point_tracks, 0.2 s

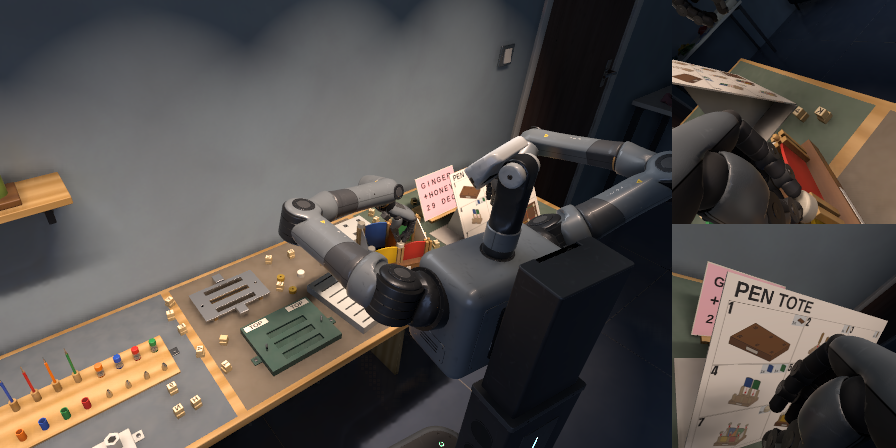R 492 -80 1481, -1 82 57, 11 -56 82, 15, tips 17 31 124, 25 63 125, 6 62 125, -13 41 66. L 207 43 1495, -2 81 59, -94 18 -28, 0, tips 17 -37 124, 24 -54 125, 6 -51 124, -13 -40 65. Base. Camera 1012, 2 -82 -57
0: (499.8, 163.2, 1.413)
1: (492.6, 200.3, 1.467)
2: (490.8, 194.6, 1.495)
3: (0.017, 0.031, 0.124)
4: (0.025, 0.063, 0.125)
5: (0.006, 0.062, 0.125)
6: (-0.013, 0.041, 0.066)
10: (404.4, 205.2, 1.424)
11: (397.6, 237.3, 1.492)
12: (403.3, 236.1, 1.498)
13: (0.017, -0.037, 0.124)
14: (0.024, -0.054, 0.125)
15: (0.006, -0.051, 0.124)
16: (-0.013, -0.040, 0.065)
base: (0.000, 0.000, 0.000)

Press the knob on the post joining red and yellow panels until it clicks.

0: (499.0, 163.0, 1.416)
1: (492.0, 200.2, 1.469)
2: (490.2, 194.4, 1.498)
5: (0.006, 0.063, 0.125)
10: (404.0, 205.1, 1.427)
11: (397.2, 237.1, 1.494)
12: (402.9, 235.9, 1.500)
13: (0.018, -0.044, 0.121)
14: (0.024, -0.050, 0.124)
15: (0.006, -0.049, 0.124)
16: (-0.013, -0.040, 0.063)
